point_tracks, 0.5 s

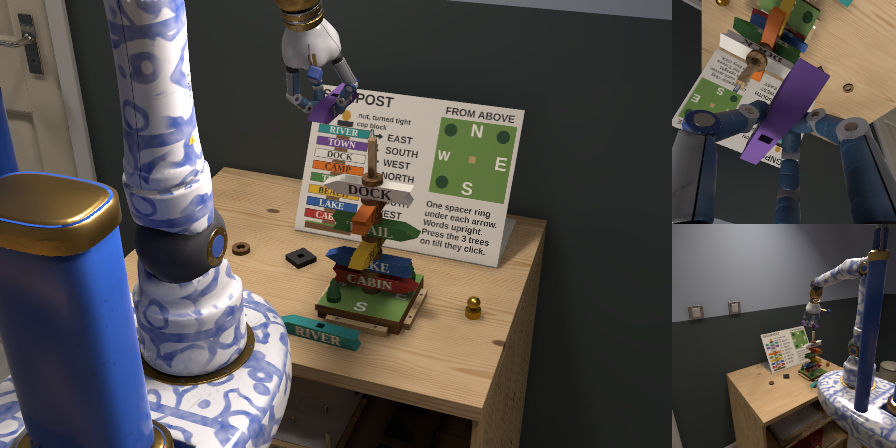R -17 -187 1328, 19 70 69, -90 -16 41, 16, tips 0 -23 146, 7 10 141, -4 11 141. Base. Camera 1666, -2 -86 -51
0: (307.8, 37.1, 1.246)
1: (334.4, 104.0, 1.321)
2: (314.0, 101.7, 1.335)
3: (0.000, -0.023, 0.146)
4: (0.007, 0.010, 0.141)
5: (-0.004, 0.011, 0.141)
base: (0.000, 0.000, 0.000)

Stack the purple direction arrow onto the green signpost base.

0: (327.7, 39.9, 1.243)
1: (349.3, 105.8, 1.322)
2: (337.3, 104.8, 1.330)
3: (0.000, 0.003, 0.132)
4: (-0.009, -0.005, 0.128)
5: (0.012, -0.006, 0.127)
